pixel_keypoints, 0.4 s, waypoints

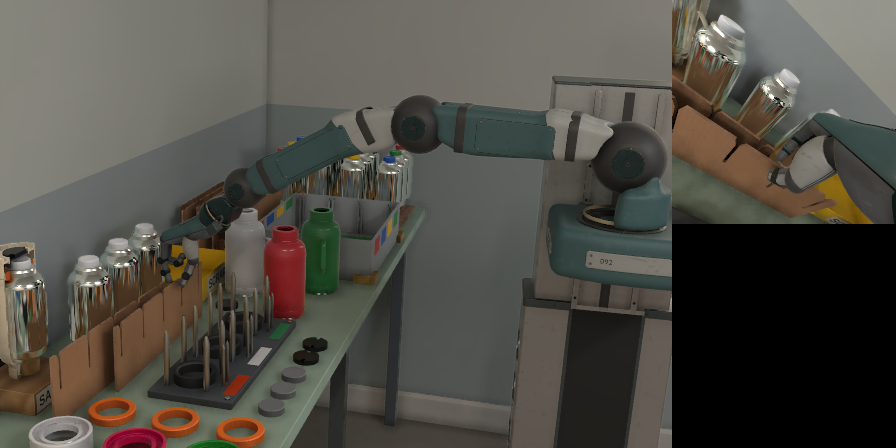R -311 105 1701, -15 95 28, -92 -24 32, 6, tips 15 32 124, 16 62 126, 6 43 75. Base. Camera 689, 4 -96 -27

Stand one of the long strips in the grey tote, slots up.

R346497501347588501333582502t500500499i500500500m500500499 B500500500
